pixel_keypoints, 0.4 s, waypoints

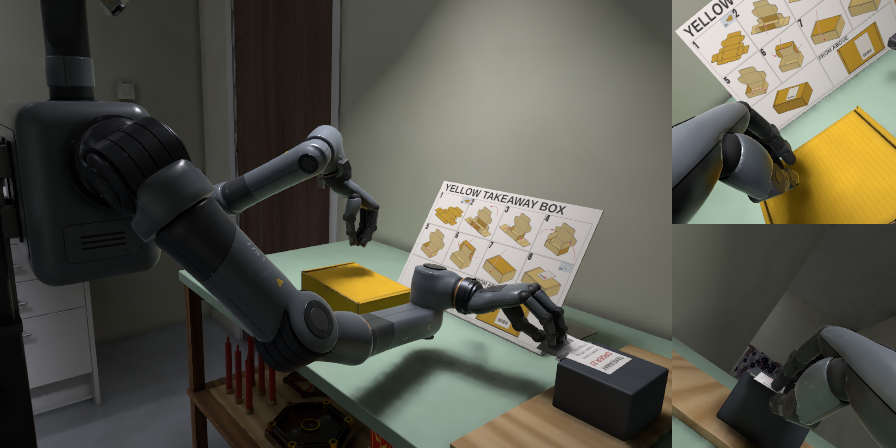R 356 184 845, 61 73 -29, 48 -64 -60, 4, tips 17 36 123, 24 54 125, 6 57 125, -13 50 121. L 48 34 1147, -11 99 6, -85 -7 -53, 5, tips 17 -36 124, 24 -58 125, 6 -57 124, -14 -58 121. Base. Camera 1261, 2 -97 -23

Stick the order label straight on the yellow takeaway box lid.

R664573497712661495720652498t500508498i499493497m500495498r500499500 L527441500515521498526522501t500500500r500500500 B500500500
